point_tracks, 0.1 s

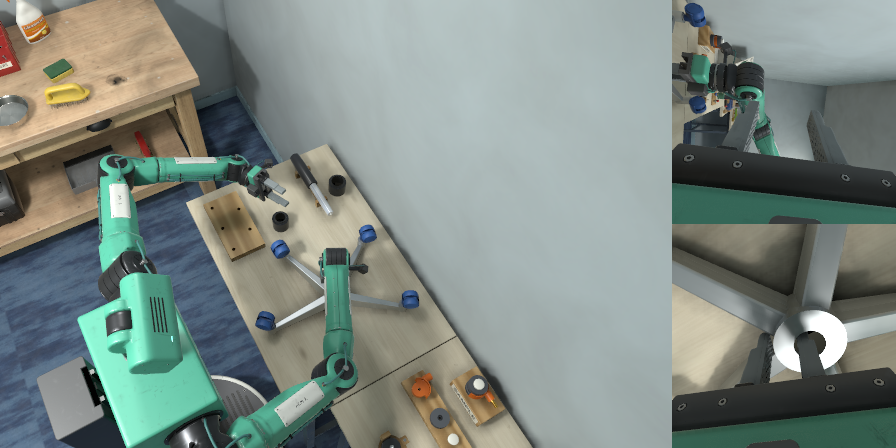R -10 210 1903, -5 49 87, 19 86 -48, 26. L -166 -85 1781, 79 46 -41, -8 -58 -81, 52. Base. Camera 1781, 4 -50 -87
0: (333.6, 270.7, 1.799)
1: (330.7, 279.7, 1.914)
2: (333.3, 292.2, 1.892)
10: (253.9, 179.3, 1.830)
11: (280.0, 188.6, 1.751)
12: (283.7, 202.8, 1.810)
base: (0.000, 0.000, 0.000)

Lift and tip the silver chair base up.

0: (333.8, 266.0, 1.760)
1: (331.2, 276.9, 1.872)
2: (333.0, 284.9, 1.859)
10: (253.5, 179.3, 1.828)
11: (279.6, 188.6, 1.750)
12: (283.4, 202.9, 1.808)
